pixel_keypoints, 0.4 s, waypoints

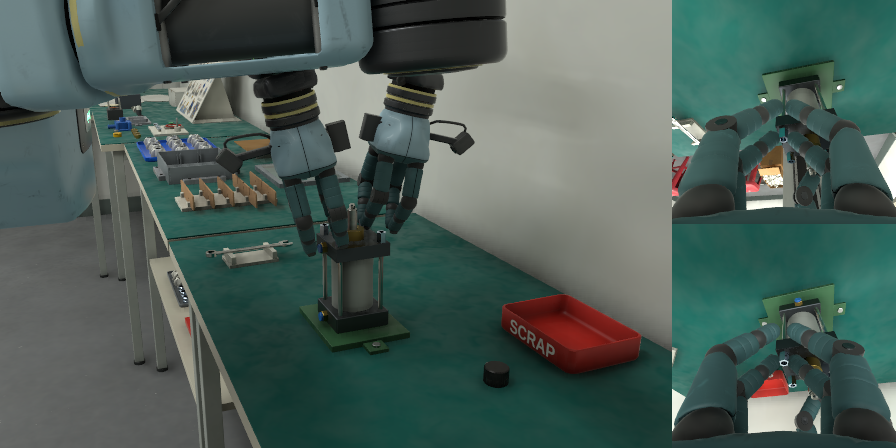R -14 14 744, 23 92 31, -16 -28 95, 6, tips 19 -11 130, 19 11 131, -19 11 132, -19 -12 132. L 54 -7 814, -23 94 25, 16 29 -94, 1, tips 18 9 130, 19 -8 130, -19 -12 131, -19 11 130. Base. Camera 359, -1 -96 -29

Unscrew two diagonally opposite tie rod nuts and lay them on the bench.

R484373452504524492488521470t500503498i500493496m500489494r500512494 L541343542538485525526483509t500498499i500503498m500506497r500494497 B500500500
